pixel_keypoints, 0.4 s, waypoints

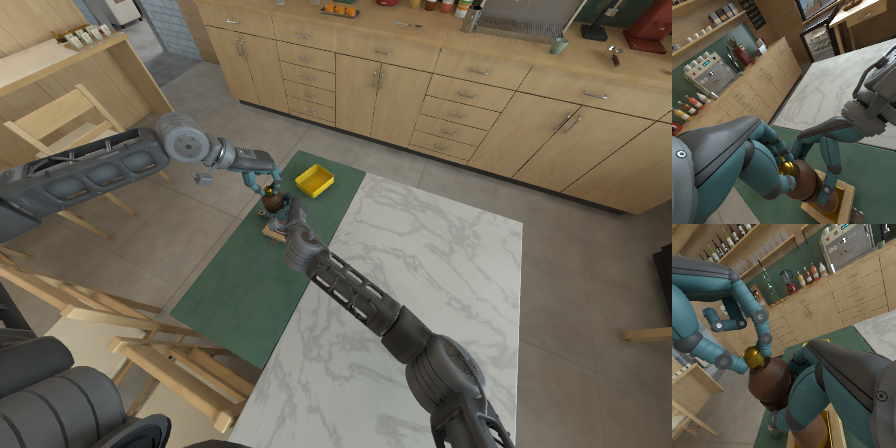R -180 -53 668, -77 -13 62, 49 -74 46, 46, tips 15 16 124, 21 77 126, 4 77 125, -13 73 121. L -182 -94 600, 1 50 86, -88 42 -24, 16, tips 14 -31 124, 25 -61 126, 6 -62 125, -10 -43 56. Base. Head 25 59. Camera 676, 0 -51 -86

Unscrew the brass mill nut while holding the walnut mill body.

R466478501434481505445463495t501517497i500490499m500495499r500498499 L417394499428449499435443498t504482494i497512496m500509496r500500500 B500500500 E498500
